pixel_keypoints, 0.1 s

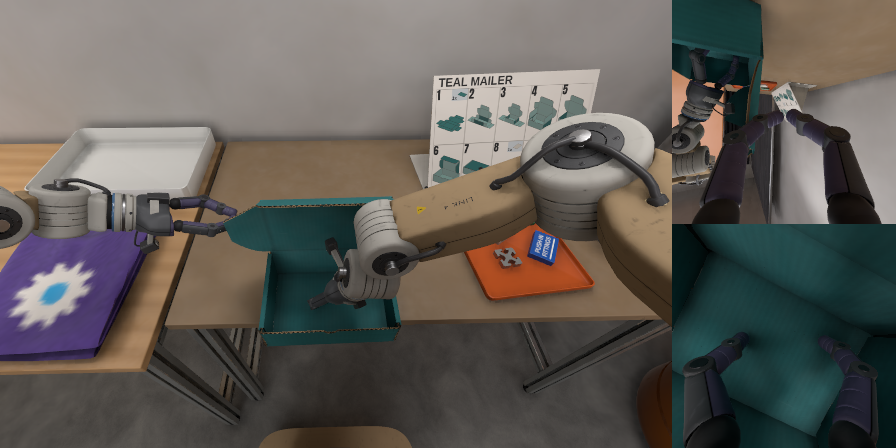R 4 142 644, -18 31 93, 89 -35 29, 81, tips 0 -49 146, 0 49 147. L -196 -14 576, 82 2 57, -43 -64 64, 2, tips 0 11 146, 0 -8 146. Base. Head -1 49. Camera 600, 0 -65 -76

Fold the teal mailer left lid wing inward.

R515592511481618509521590507t500500500i500499501 L318491480392485491396505473t500505500i500489501 B500500500
